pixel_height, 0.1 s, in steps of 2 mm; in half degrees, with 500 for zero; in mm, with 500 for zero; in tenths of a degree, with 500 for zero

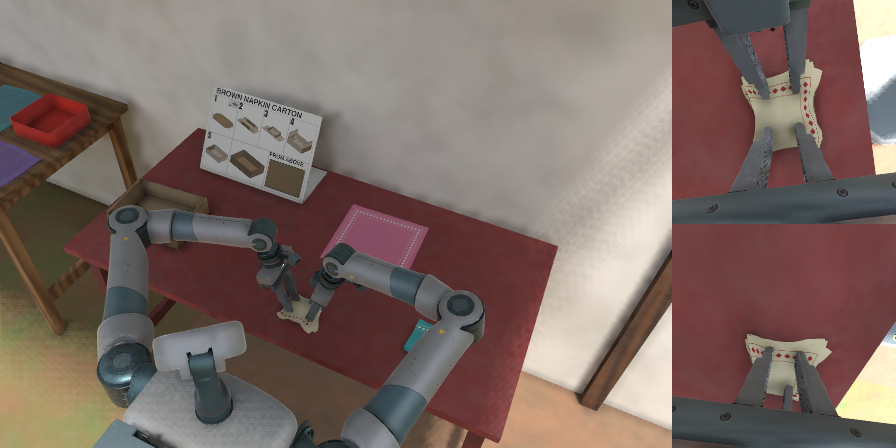R -38 1342 1001, -27 96 10, -36 0 -93, 31. L -100 1342 1031, 27 96 -11, -40 1 -92, 31. Base. Camera 2158, 1 70 71, 100 -2 0

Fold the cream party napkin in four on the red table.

R312313402499500500500 L292305402499500500501 B500500500
